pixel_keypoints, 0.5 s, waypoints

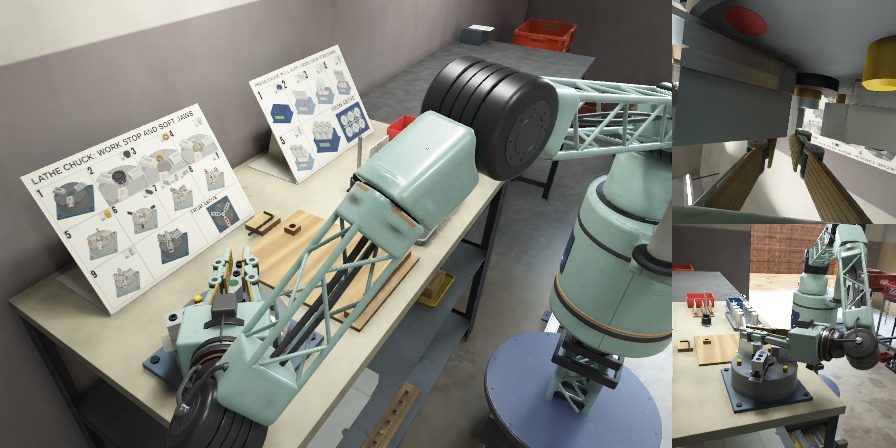R -172 67 842, -12 -48 87, -99 6 -10, 20. Base. Camera 701, 1 -81 -58

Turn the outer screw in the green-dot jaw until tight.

R394581472410543489389546489 B500500500
